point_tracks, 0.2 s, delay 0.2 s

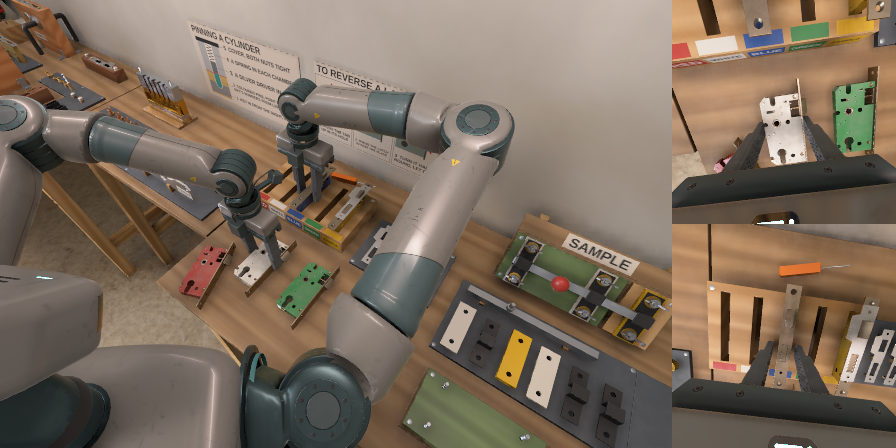R -69 -82 869, 1 62 78, 82 45 -36, 40. L -171 77 808, 6 65 76, 82 40 -41, 69. Base. Camera 1537, -1 -63 -78
0: (304.7, 155.2, 0.775)
1: (299.4, 186.7, 0.880)
2: (317.6, 196.2, 0.858)
10: (251.3, 222.3, 0.717)
11: (277.4, 263.3, 0.790)
12: (250.4, 247.0, 0.826)
base: (0.000, 0.000, 0.000)

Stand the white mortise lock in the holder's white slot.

0: (302.8, 145.0, 0.748)
1: (295.8, 178.4, 0.852)
2: (316.1, 188.7, 0.831)
10: (231.3, 203.9, 0.677)
11: (264.9, 245.2, 0.751)
12: (239.0, 234.4, 0.784)
